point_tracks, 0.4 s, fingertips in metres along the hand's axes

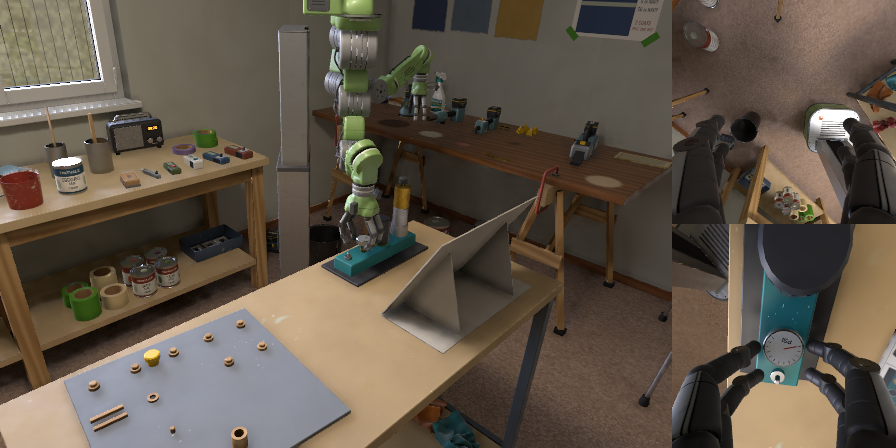R 70 50 1403, -3 90 44, 81 27 -51, 50, tips 19 -33 147, 18 33 147, -18 32 147, -18 -32 147. L 366 -496 2213, -3 90 44, 4 44 -90, 126, tips 18 74 147, 18 -74 147, -18 -74 147, -18 74 147. Base. Camera 751, 2 -90 -44
0: (361.5, 201.9, 1.351)
1: (349.4, 236.7, 1.421)
2: (369.7, 243.8, 1.385)
3 thumb: (0.019, -0.033, 0.147)
4 index: (0.018, 0.033, 0.147)
5 middle: (-0.018, 0.032, 0.147)
6 ring: (-0.018, -0.032, 0.147)
10: (418.3, 86.7, 2.161)
11: (418.7, 117.7, 2.148)
12: (412.8, 110.0, 2.279)
13 thumb: (0.018, 0.074, 0.147)
14 index: (0.018, -0.074, 0.147)
15 middle: (-0.018, -0.074, 0.147)
16 ring: (-0.018, 0.074, 0.147)
base: (0.000, 0.000, 0.000)

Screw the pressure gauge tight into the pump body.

0: (366.4, 202.4, 1.346)
1: (352.0, 241.3, 1.394)
2: (376.0, 240.4, 1.403)
6 ring: (-0.018, -0.033, 0.146)
